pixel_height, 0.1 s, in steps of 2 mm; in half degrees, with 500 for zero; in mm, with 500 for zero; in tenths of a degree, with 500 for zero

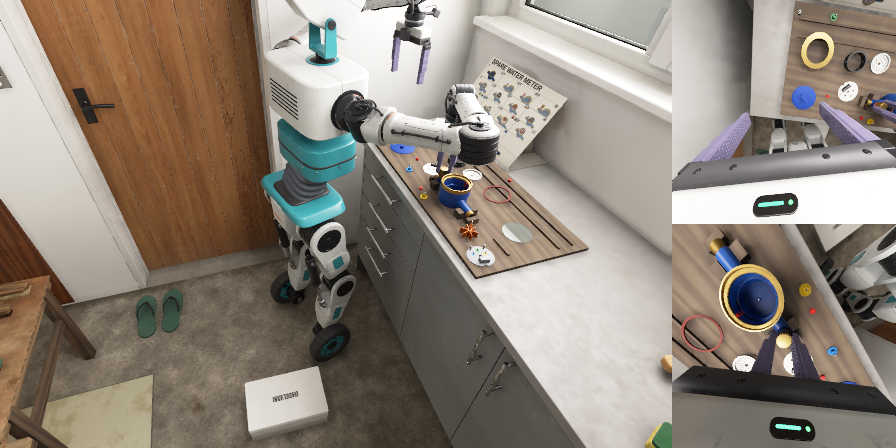R 373 728 1076, 1 100 0, -88 0 47, 26. L 267 537 1406, 0 100 0, 56 0 -83, 128. Base. Camera 1719, 1 67 74, 100 -2 0

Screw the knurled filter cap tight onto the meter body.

R443170493499500501494 L406073591500500500500 B500500500
